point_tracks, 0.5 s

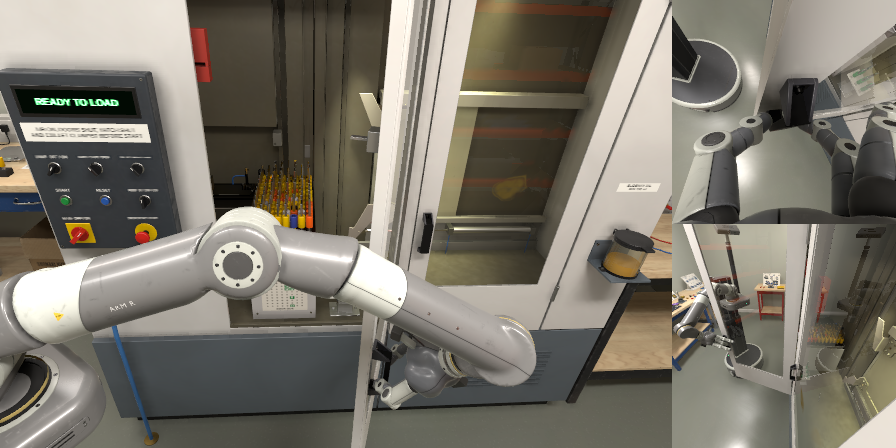R 103 294 795, -50 40 77, 44 -65 63, 33, tips 0 -29 176, 30 118 163, 0 27 178, -30 125 157. Base. Camera 1717, 3 -86 -51
0: (427.7, 362.4, 0.703)
1: (382.0, 382.4, 0.778)
2: (391.4, 359.2, 0.811)
3: (0.000, -0.029, 0.176)
4: (0.030, 0.118, 0.163)
5: (0.000, 0.027, 0.178)
6: (-0.030, 0.125, 0.157)
base: (0.000, 0.000, 0.000)

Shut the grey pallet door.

0: (427.6, 362.3, 0.703)
1: (384.1, 377.0, 0.786)
2: (389.3, 364.0, 0.804)
3: (0.000, -0.006, 0.167)
5: (0.000, -0.006, 0.165)
6: (-0.030, 0.117, 0.163)
